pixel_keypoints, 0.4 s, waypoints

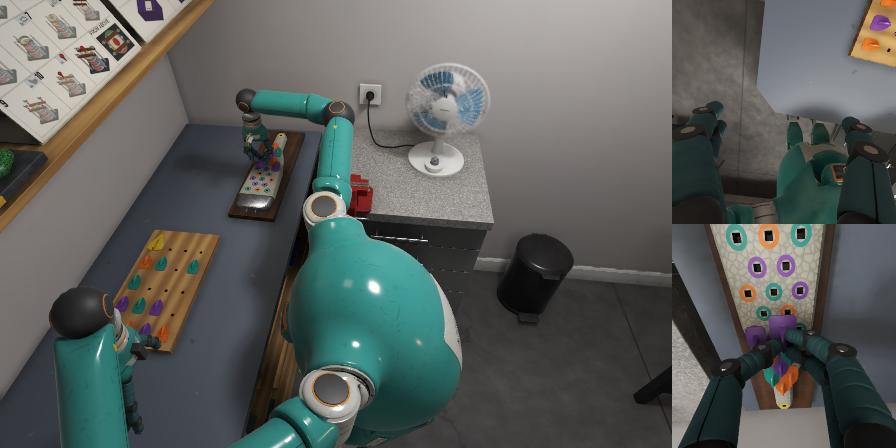R -265 -235 1453, 3 61 79, -99 -11 12, 1, tips 0 -9 145, 12 10 146, -12 8 146. L -341 281 732, 2 69 73, -2 -73 69, 126, tips 0 75 145, 12 -74 147, -12 -74 147. Base. Camera 1002, -2 -69 -73

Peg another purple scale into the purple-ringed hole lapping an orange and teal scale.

R424357520431397519428396518t500504498i500496498m500496498 L281688500
